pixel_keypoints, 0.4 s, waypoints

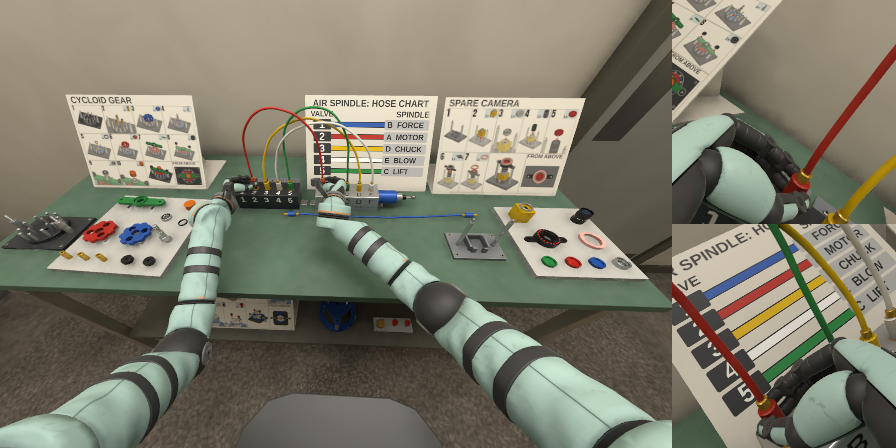R -36 -129 692, -60 -34 72, 79 -42 45, 11, tips 12 26 105, 18 49 105, 3 50 105. L -262 -132 699, 64 -34 69, 74 51 -43, 11, tips 13 -27 104, 18 -50 105, 3 -50 105. Base. Camera 516, -1 -67 -74

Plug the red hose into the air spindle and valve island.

R512451503484439506490436499t502519493i499488495m501492496 L377449503418438506414435499t502483494i499512495m500507496 B500501500
